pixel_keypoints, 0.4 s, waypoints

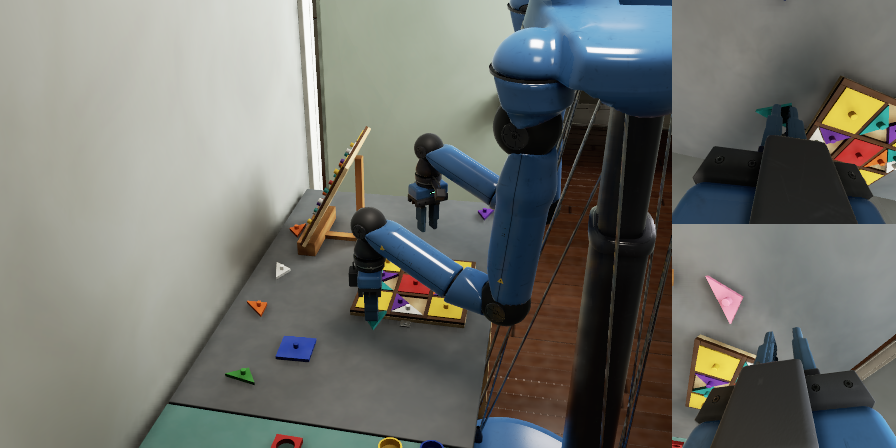R 245 2 2047, 4 88 47, 91 -23 35, 25. L 79 198 1693, 5 88 47, 9 -48 87, 10. Base. Camera 1858, -4 -87 -48

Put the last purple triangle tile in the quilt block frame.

R614418537607478536620473538 L564539531565603528566610534 B500500500
